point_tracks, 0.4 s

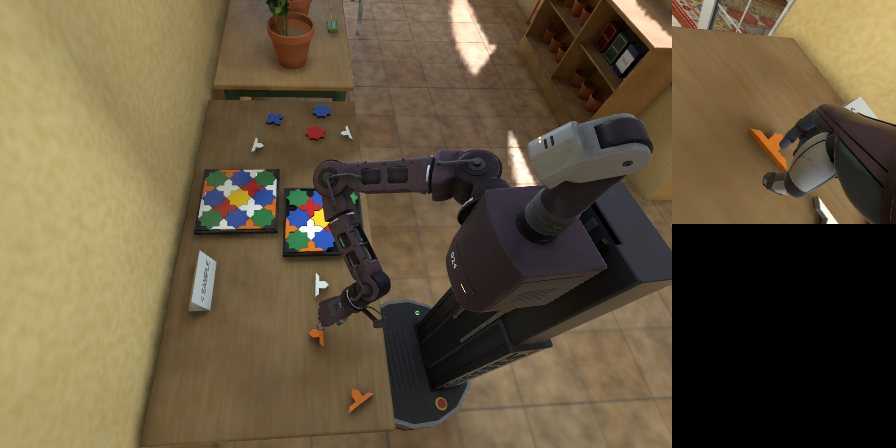R -14 267 933, -7 53 85, -95 23 -22, 20, tips 12 17 104, 13 62 105, 5 36 62, -8 34 55, -18 33 50. Base. Camera 979, 6 -53 -85
0: (332.6, 309.6, 0.831)
1: (337.0, 322.1, 0.937)
2: (322.7, 326.6, 0.928)
3: (0.012, 0.017, 0.104)
4: (0.013, 0.062, 0.105)
5: (0.005, 0.036, 0.062)
6: (-0.008, 0.034, 0.055)
7: (-0.018, 0.033, 0.050)
base: (0.000, 0.000, 0.000)

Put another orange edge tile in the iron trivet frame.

0: (350.3, 358.7, 0.776)
1: (352.4, 364.8, 0.883)
2: (338.7, 372.7, 0.871)
3: (0.012, 0.017, 0.105)
5: (0.005, 0.036, 0.061)
